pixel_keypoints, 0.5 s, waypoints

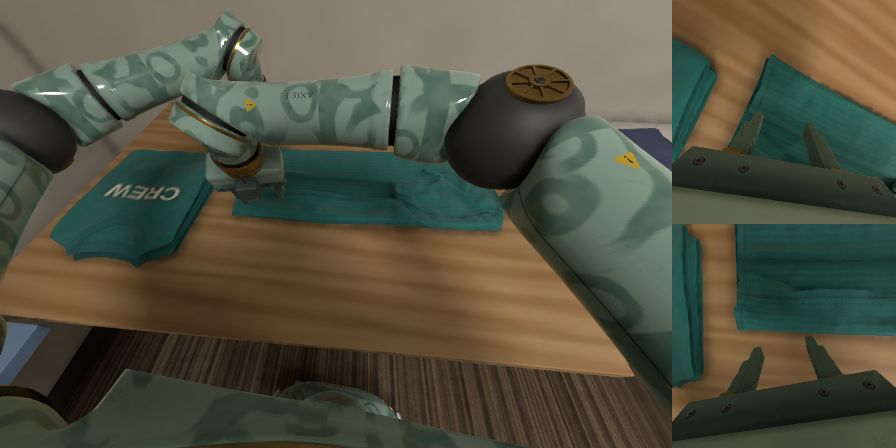R -146 -57 458, -5 31 95, 99 -13 9, 58. L -168 -211 564, -4 32 95, 99 -14 8, 57. Base. Head 9 54. Camera 447, 0 -58 -81

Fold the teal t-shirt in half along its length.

R407405502407460502446453501 L416310502447368501415373501 B501613427
